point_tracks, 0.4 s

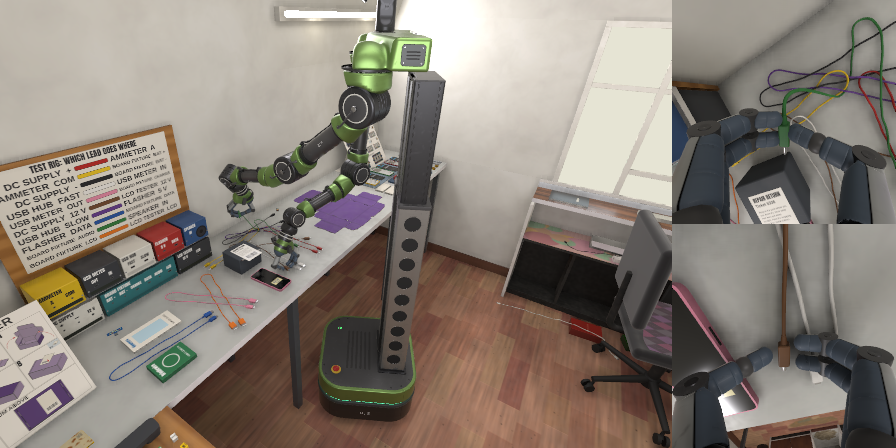R -214 192 1558, 2 86 52, 68 -39 62, 21, tips 0 -20 130, 12 18 131, -12 18 131. L -447 -38 1666, -33 72 62, 90 3 44, 5, tips 0 12 128, 12 -10 130, -12 -10 131. Base. Camera 1757, 2 -86 -50
0: (282.5, 244.5, 1.496)
1: (281.6, 269.7, 1.546)
2: (288.9, 265.2, 1.571)
3: (0.000, -0.020, 0.130)
4: (0.012, 0.018, 0.131)
5: (-0.012, 0.018, 0.131)
10: (242.4, 194.8, 1.592)
11: (240.8, 214.9, 1.672)
12: (235.2, 214.6, 1.661)
13: (0.000, 0.012, 0.128)
14: (0.012, -0.010, 0.130)
15: (-0.012, -0.010, 0.131)
base: (0.000, 0.000, 0.000)

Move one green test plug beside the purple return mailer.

0: (283.7, 229.9, 1.498)
1: (282.8, 255.5, 1.548)
2: (290.0, 251.3, 1.573)
3: (0.000, -0.019, 0.130)
10: (242.4, 194.8, 1.592)
11: (240.2, 214.8, 1.670)
12: (235.7, 214.6, 1.662)
13: (0.000, 0.009, 0.126)
14: (0.012, -0.007, 0.128)
15: (-0.012, -0.006, 0.128)
